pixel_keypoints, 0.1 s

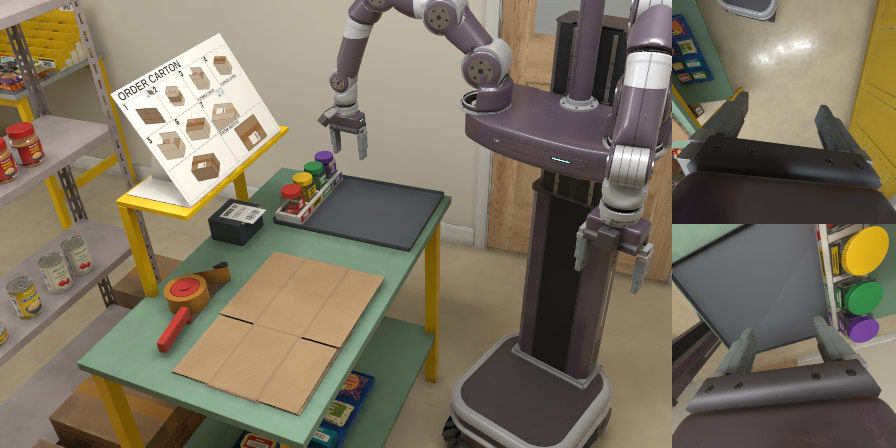R 41 -212 1899, 9 83 55, -81 -26 52, 80. L 499 90 1192, 8 83 56, 72 34 -61, 94. Base. Camera 1080, -8 -83 -56

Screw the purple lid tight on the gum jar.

done
